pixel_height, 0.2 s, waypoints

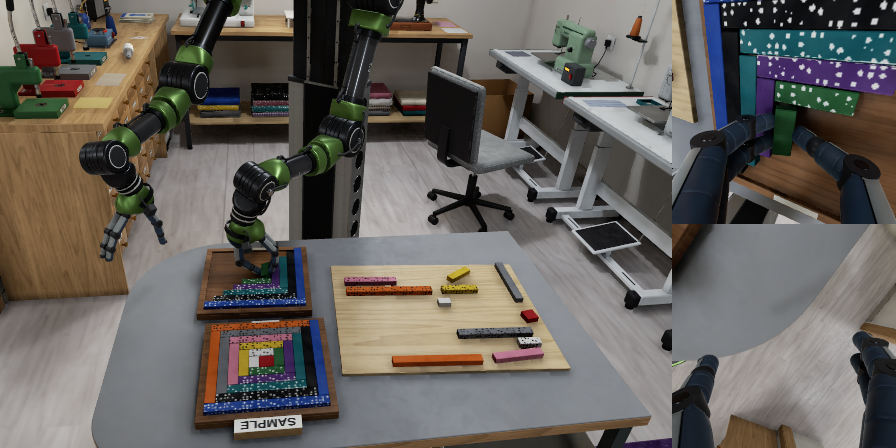R -445 731 1062, -7 98 -19, -62 -19 -76, 126, tips 0 -75 146, 12 74 147, -12 74 147. L -143 787 1070, 35 94 4, -93 35 -10, 15, tips 0 16 145, 12 -16 147, -12 -16 146. Base. Camera 828, 2 52 85, 100 -4 0

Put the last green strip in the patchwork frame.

R135245097500499499500 L265268039501499501485t500492497i500508497m500506498 B500501499
